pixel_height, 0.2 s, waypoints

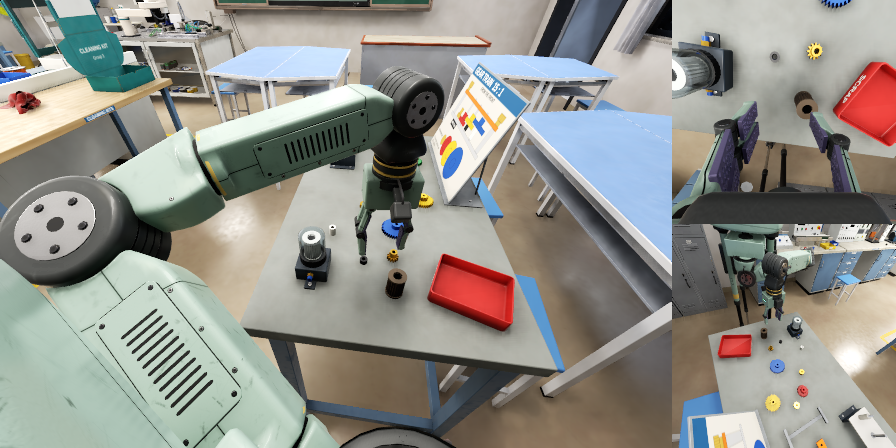R 85 353 348, -1 100 0, 100 1 2, 60. Base. Camera 493, 0 67 74, 100 0 0

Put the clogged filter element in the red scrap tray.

R397253115500500499500 B500500500
